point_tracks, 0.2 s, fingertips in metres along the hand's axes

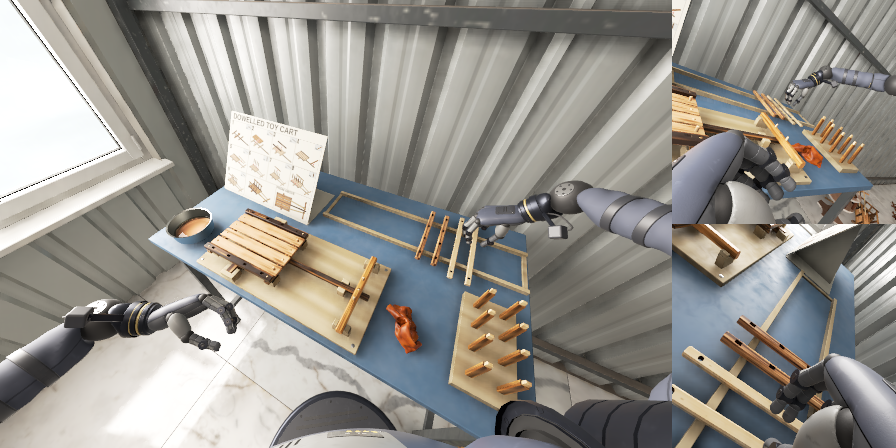R 412 49 653, -1 69 72, -88 -35 32, 21, tips 15 28 124, 24 64 125, 7 64 125, -10 41 66, -21 39 60. L -222 217 435, 80 59 -11, -57 69 -44, 20, tips 15 -29 124, 21 -64 126, 4 -64 125, -12 -65 122, -28 -67 110. Base. Camera 579, 0 -69 -73
0: (498.2, 209.8, 0.566)
1: (483.8, 242.6, 0.647)
2: (468.5, 237.3, 0.660)
3 thumb: (0.015, 0.028, 0.124)
4 index: (0.024, 0.064, 0.125)
5 middle: (0.007, 0.064, 0.125)
6 ring: (-0.010, 0.041, 0.066)
7 little: (-0.021, 0.039, 0.060)
10: (176.2, 296.0, 0.448)
11: (212.3, 344.4, 0.426)
12: (228.7, 325.8, 0.444)
13 thumb: (0.015, -0.029, 0.124)
14 index: (0.021, -0.064, 0.126)
15 middle: (0.004, -0.064, 0.125)
16 ring: (-0.012, -0.065, 0.122)
17 little: (-0.028, -0.067, 0.110)
base: (0.000, 0.000, 0.000)

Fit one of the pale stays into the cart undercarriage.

0: (499.6, 211.4, 0.577)
1: (485.5, 243.4, 0.658)
2: (470.4, 238.2, 0.671)
5 middle: (0.007, 0.065, 0.126)
10: (176.0, 296.0, 0.448)
11: (212.0, 344.5, 0.426)
12: (228.6, 325.7, 0.443)
13 thumb: (0.015, -0.029, 0.125)
15 middle: (0.004, -0.064, 0.126)
